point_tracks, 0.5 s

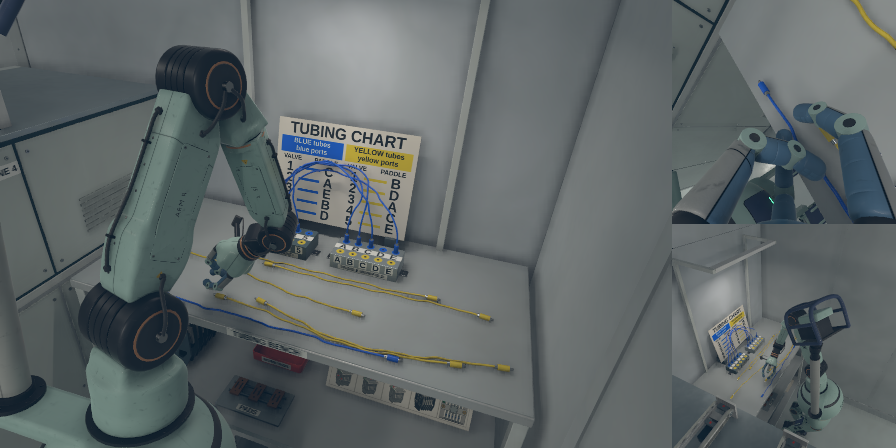R -304 118 1053, -73 42 54, 65 68 35, 29, tips 0 28 102, 17 9 147, -17 10 147. Base. Camera 712, 4 -87 -49
0: (238.3, 253.3, 0.988)
1: (199.7, 265.9, 1.044)
2: (214.9, 279.0, 1.061)
3: (0.000, 0.028, 0.102)
4: (0.017, 0.009, 0.147)
5: (-0.017, 0.010, 0.147)
base: (0.000, 0.000, 0.000)

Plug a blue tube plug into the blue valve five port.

0: (216.4, 260.6, 1.006)
1: (176.3, 274.7, 1.051)
2: (190.4, 289.0, 1.065)
